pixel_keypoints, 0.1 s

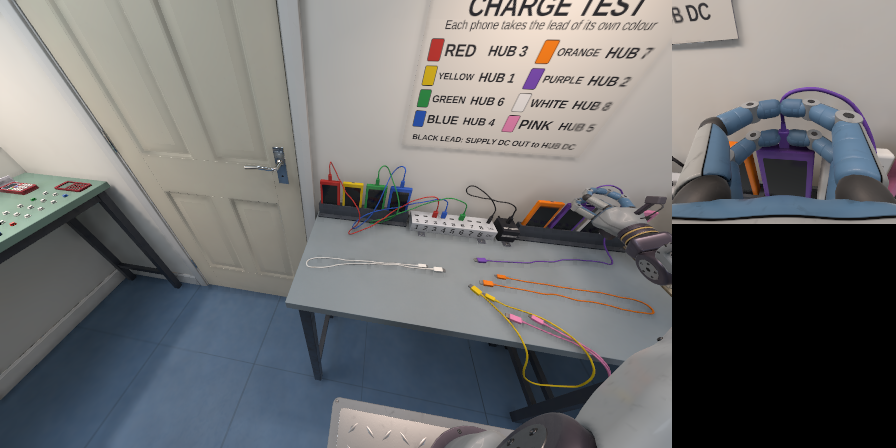R 750 -89 665, 5 -72 70, 100 5 -2, 0, tips 18 -9 131, 18 4 131, -18 10 129, -18 -12 130. Base. Head 9 42. Camera 1415, 0 -74 -67

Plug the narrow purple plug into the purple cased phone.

R783498502746453501753454501t501514490i500480485m500483490r500518488 B500500500 E500500
